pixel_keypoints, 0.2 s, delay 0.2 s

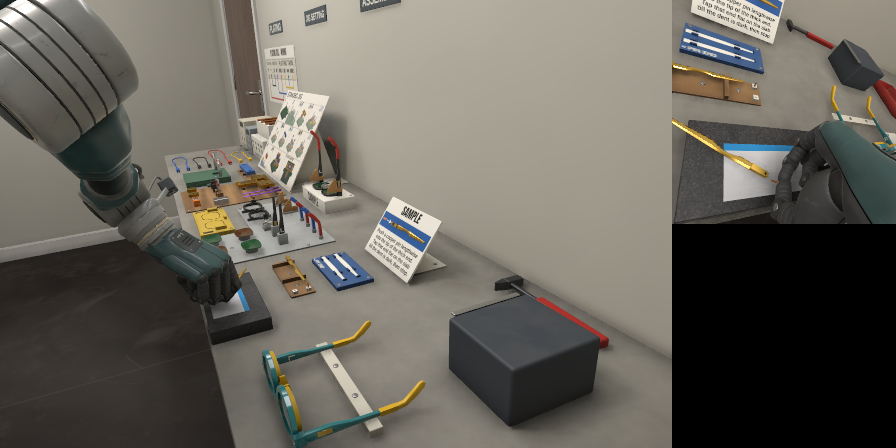R -190 128 724, 9 90 42, 98 0 -21, 0, tips 18 40 107, 20 52 108, 6 45 65, -10 42 58, -21 41 52. Base. Camera 382, -7 -93 -35

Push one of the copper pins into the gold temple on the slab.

R363520502373621502386621501t501504498i500496498m500500500r499500501l500500500 B500500500
